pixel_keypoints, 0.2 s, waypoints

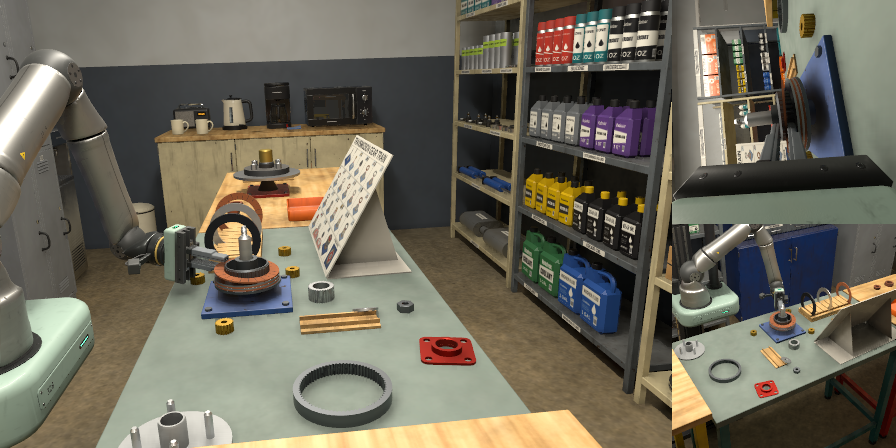R -232 78 1093, 95 17 -28, -8 95 30, 10. Base. Camera 1247, -3 -96 -26

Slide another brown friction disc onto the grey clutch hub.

R334540501384542500384568502 B500500500
